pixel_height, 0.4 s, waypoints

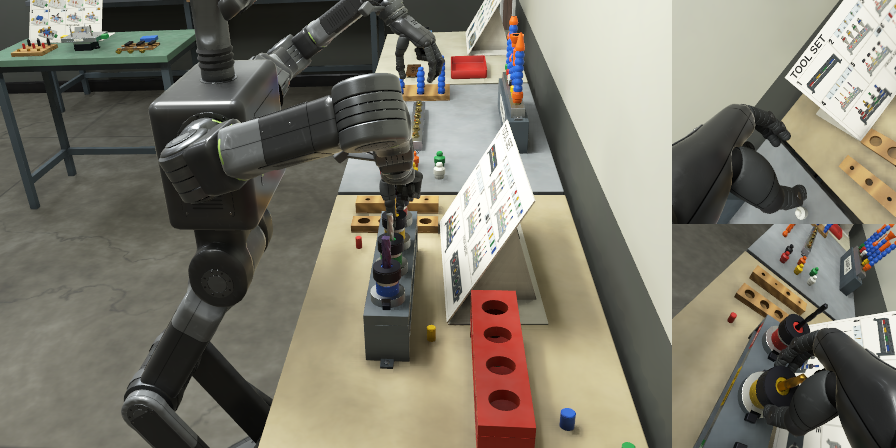R 75 666 1299, 0 100 0, 20 0 98, 42, tips 15 16 124, 25 73 125, 7 74 125, -10 43 56, -22 42 51. L 162 490 1687, 0 100 0, -88 0 47, 57, tips 15 -11 124, 24 -83 126, 6 -83 125, -10 -40 66, -22 -40 59. Base. Camera 832, -3 46 89, 100 7 0

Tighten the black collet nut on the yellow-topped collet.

R394215165500549500485t503533491i497484496m499484495r499500500l500500500 L416074342500500500501t500501500i500499500r500500500l500500500 B500500500
